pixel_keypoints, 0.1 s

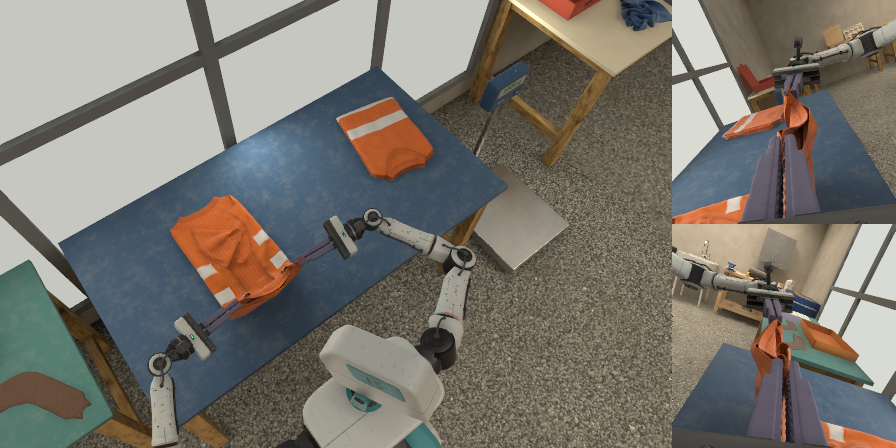R -107 112 1584, -85 49 -19, -52 -83 19, 5. L -292 236 1509, 71 -55 45, 66 74 -13, 4. Base. Camera 1684, 3 -49 -87

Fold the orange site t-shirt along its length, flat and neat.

R495518498463549497460543497 L363652498398615497395609497 B500500500
